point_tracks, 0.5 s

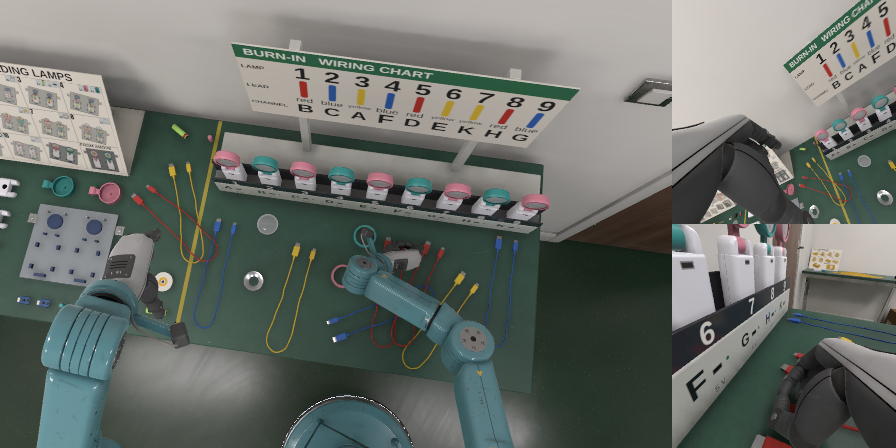R 179 50 1378, 11 -36 93, 98 19 -4, 0, tips 18 40 106, 20 51 108, 7 44 68. L -261 69 777, -1 24 97, 12 96 -24, 72, tips 15 12 123, 16 -106 124, 6 -44 75. Base. Camera 1357, 1 -24 -97
0: (405.1, 262.4, 1.266)
1: (400.6, 241.6, 1.378)
2: (408.2, 243.1, 1.377)
3: (0.018, 0.040, 0.106)
4: (0.020, 0.051, 0.108)
5: (0.007, 0.044, 0.068)
10: (124.9, 255.5, 0.661)
11: (157.0, 302.1, 0.766)
12: (154.7, 239.9, 0.788)
13: (0.015, 0.012, 0.123)
14: (0.016, -0.106, 0.124)
15: (0.006, -0.044, 0.075)
base: (0.000, 0.000, 0.000)

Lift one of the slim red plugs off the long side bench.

0: (404.8, 263.6, 1.279)
1: (398.7, 242.6, 1.391)
2: (409.6, 244.7, 1.390)
3: (0.018, 0.030, 0.106)
4: (0.018, 0.065, 0.108)
5: (0.007, 0.044, 0.074)
10: (124.9, 255.5, 0.661)
11: (157.1, 302.0, 0.766)
12: (154.8, 240.0, 0.788)
15: (0.006, -0.043, 0.075)
